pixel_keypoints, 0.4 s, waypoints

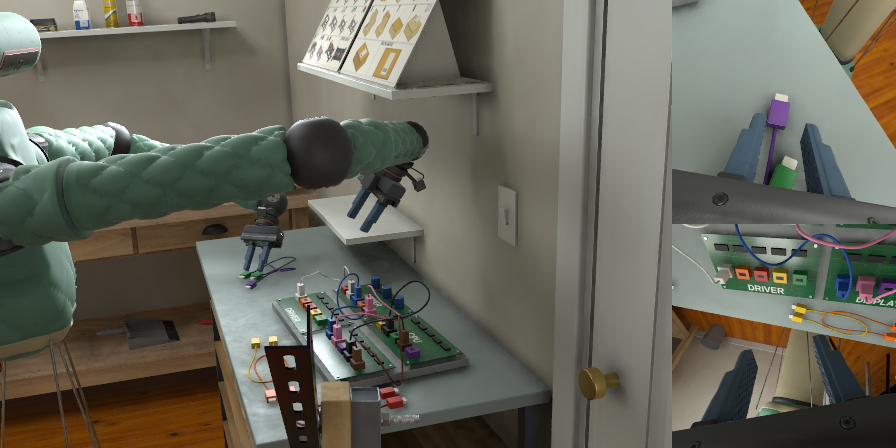R 53 -9 1722, -50 82 27, 46 52 -72, 50. L -230 119 2138, -22 87 -44, -93 -5 36, 32. Base. Camera 745, -5 -96 -28

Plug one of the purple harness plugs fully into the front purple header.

R552425504517479505530502503 L429506500 B500500500
